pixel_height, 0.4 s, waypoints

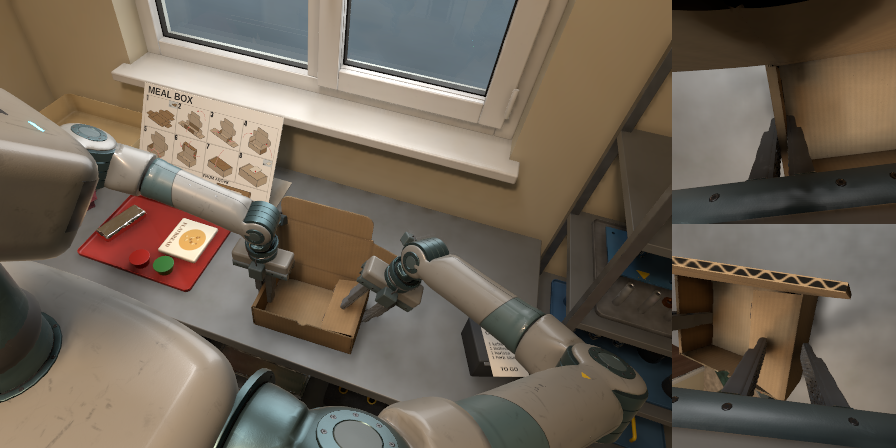R 93 895 565, -41 90 13, 86 43 -27, 48. L -118 943 628, 0 100 1, 95 1 -30, 9. Base. Camera 968, 4 73 68, 100 -5 0

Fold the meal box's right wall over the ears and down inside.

R353313049487500459499 L267296014499500499496 B500500500
